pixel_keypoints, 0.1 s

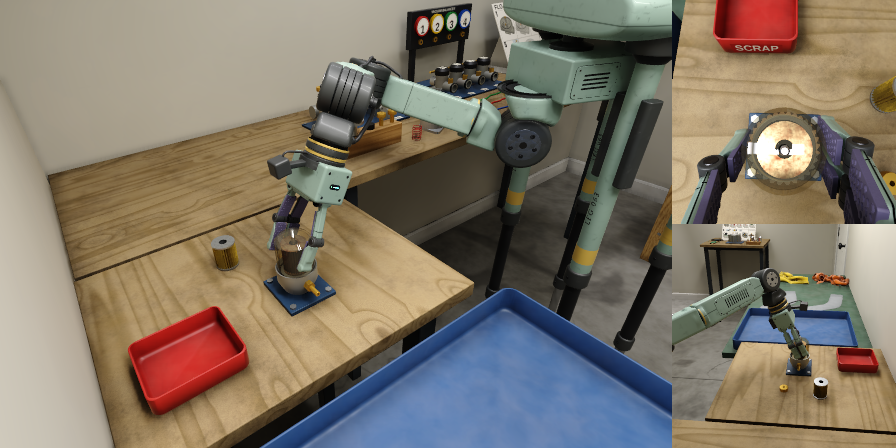R -65 41 647, -32 91 27, -59 -41 69, 59. Base. Camera 463, -5 -84 -54

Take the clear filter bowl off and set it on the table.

R480418489469543492445512487
